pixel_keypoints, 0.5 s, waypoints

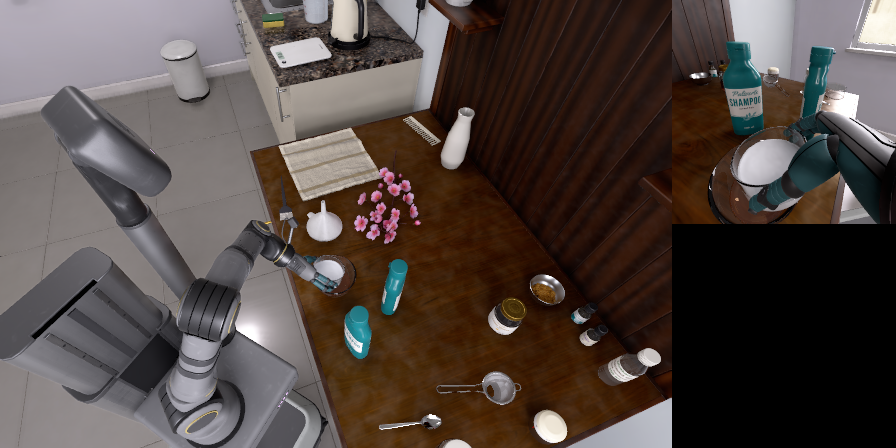R -29 129 994, 58 19 79, 49 70 -52, 80, tips 12 -7 104, 17 87 104, 3 85 105. Camera 980, -1 -60 -80

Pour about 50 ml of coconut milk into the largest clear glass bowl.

R474550501484552504499588512t502533501i500480503m501485501
